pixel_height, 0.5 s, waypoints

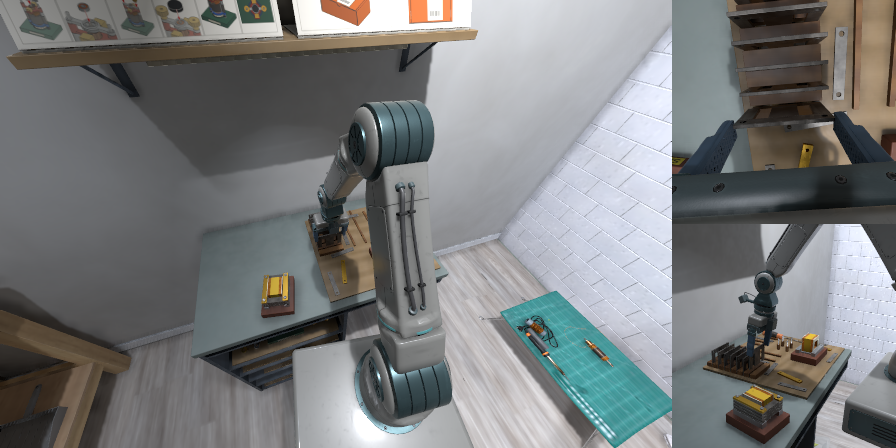R -23 643 540, -5 99 14, 95 1 31, 96. Base. Camera 749, 0 73 68, 100 0 0

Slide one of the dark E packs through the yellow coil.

R297239096472500490497 B500500500
